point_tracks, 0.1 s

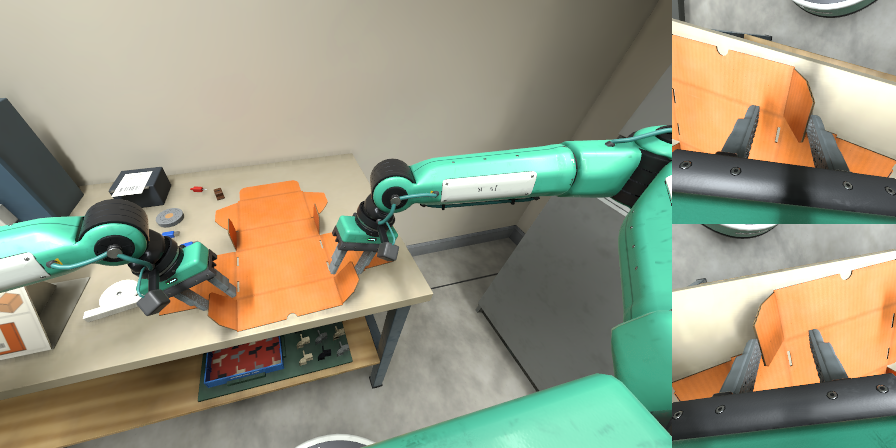R 23 91 564, -33 74 58, -90 -7 -43, 51. L -229 139 512, 33 62 71, -90 43 5, 51. Base. Camera 527, 0 -73 -69
0: (369.4, 224.1, 0.494)
1: (360.6, 266.2, 0.579)
2: (330.7, 266.1, 0.549)
10: (166.4, 263.8, 0.427)
11: (199.1, 303.6, 0.514)
12: (231.7, 288.1, 0.511)
base: (0.000, 0.000, 0.000)

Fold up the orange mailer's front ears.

0: (368.6, 224.0, 0.493)
1: (352.3, 267.3, 0.573)
2: (323.8, 264.1, 0.538)
10: (167.8, 263.1, 0.427)
11: (209.6, 299.8, 0.516)
12: (238.4, 282.4, 0.506)
